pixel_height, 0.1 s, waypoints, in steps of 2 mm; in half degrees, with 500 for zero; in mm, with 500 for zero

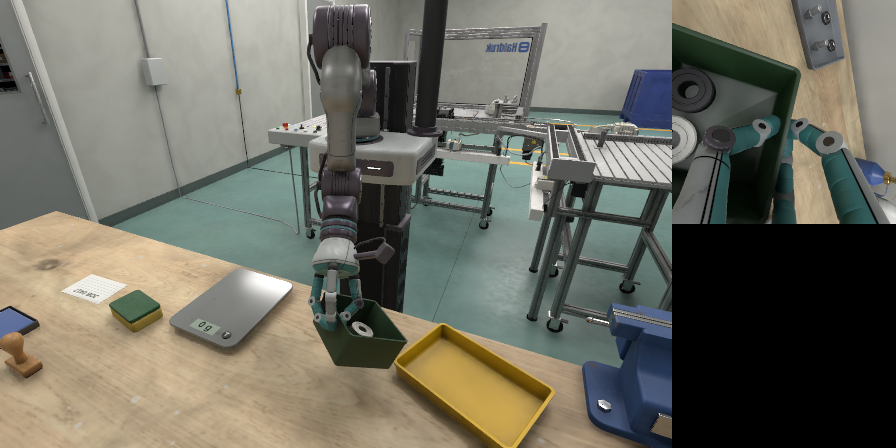R -13 362 407, -8 65 -75, -91 -37 -22, 0, tips 0 -10 121, 1 1 121, -5 3 119. Camera 1382, -1 44 90, 100 2 0

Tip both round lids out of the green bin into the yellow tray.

R382330517494464525526t500521485i475486472m523487477
